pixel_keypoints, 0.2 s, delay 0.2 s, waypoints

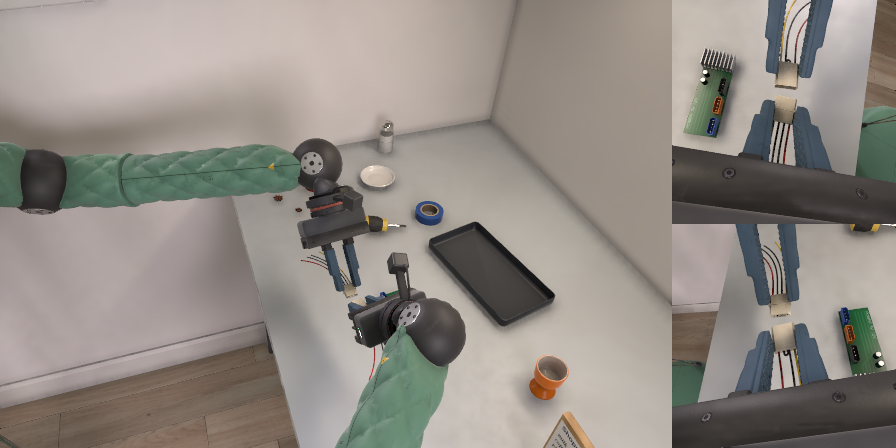R 44 135 886, -37 -2 93, 88 -31 35, 22. L 19 100 922, 25 97 3, -93 25 -29, 20. Camera 804, 1 -74 -68

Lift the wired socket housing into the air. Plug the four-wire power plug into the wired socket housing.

R561641500521625504532618495 L492489494506592498517587492
